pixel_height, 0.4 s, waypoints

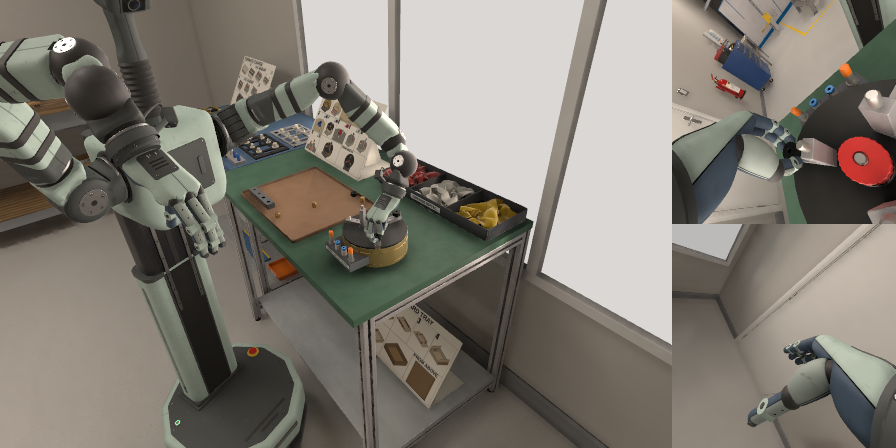R -215 304 474, 0 100 0, 81 0 -59, 81, tips 13 -10 103, 18 89 104, 3 89 105, -11 90 102. L 63 653 943, 0 100 0, 70 0 72, 17, tips 13 -24 104, 20 -53 105, 4 -54 105, -8 -36 47. Base. Camera 762, -4 54 84, 100 7 0

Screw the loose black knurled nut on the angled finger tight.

R192230458500500500500 L376234109500479500503t501502500i500498500m500498500r500501501 B500500500
